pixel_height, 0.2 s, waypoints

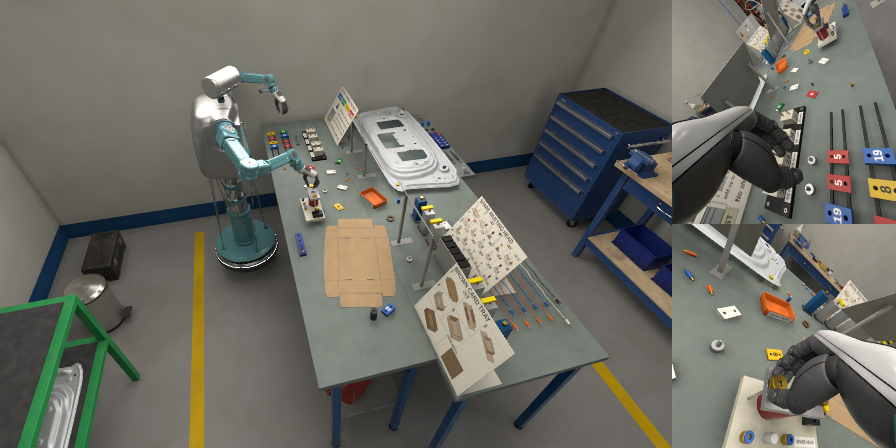R -141 1324 1722, 0 100 0, 99 0 -14, 16, tips 14 31 124, 25 60 125, 6 63 125. L -377 1223 2425, 1 100 -1, -80 1 60, 28, tips 15 -25 125, 24 -68 126, 6 -68 125. Base. Camera 1466, 0 69 73, 100 0 0

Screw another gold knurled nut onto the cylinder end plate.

R310184142500520500484t504524491i498491496m499488495 L281111243500500500499t500500500i500500500m500500500 B500500500
